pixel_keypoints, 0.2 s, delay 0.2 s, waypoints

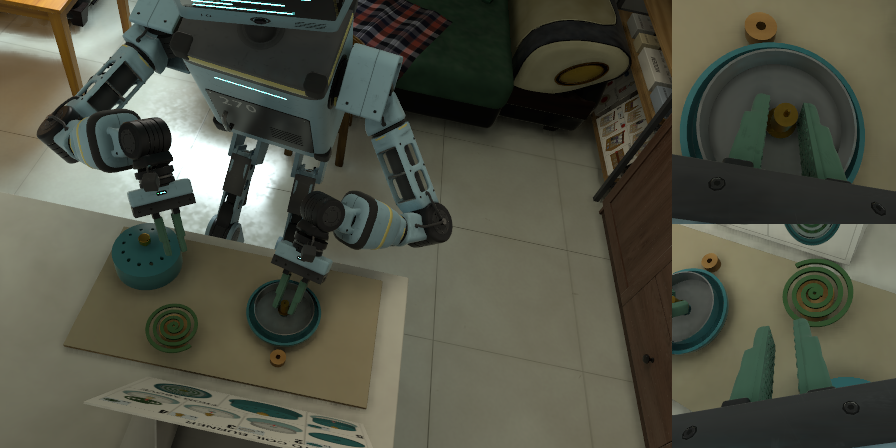R -303 44 1062, 21 96 18, -89 26 -37, 17. L -105 166 1155, -37 92 11, -91 -39 14, 24. Base. Camera 1067, 14 -61 -78

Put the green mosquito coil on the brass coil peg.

R322447499359530506319547492 L470536496437608497460624495 B500500500
